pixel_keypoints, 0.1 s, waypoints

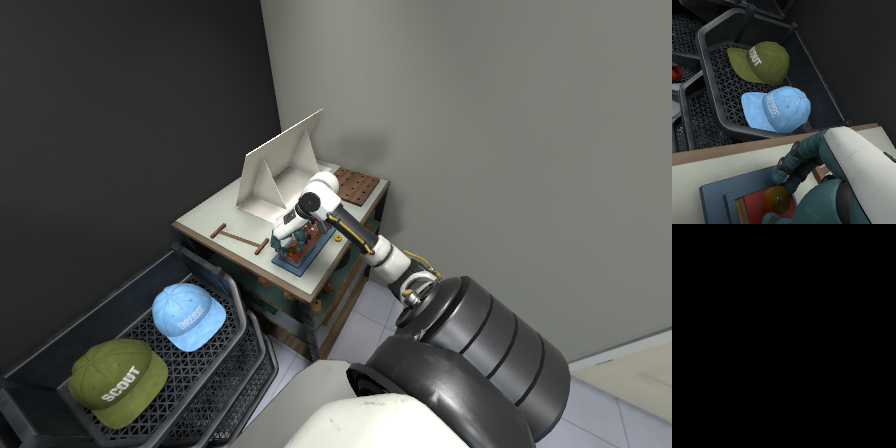R -132 75 670, -1 69 73, -97 17 -18, 25, tips 15 27 124, 24 68 125, 6 67 125, -9 40 64, -21 39 58. Base. Head -46 45. Camera 603, 1 -69 -72

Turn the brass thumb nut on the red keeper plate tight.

R449494501460535500448539502t500504500i500495500m500495500r500500503l500500501 B500500500 E505500
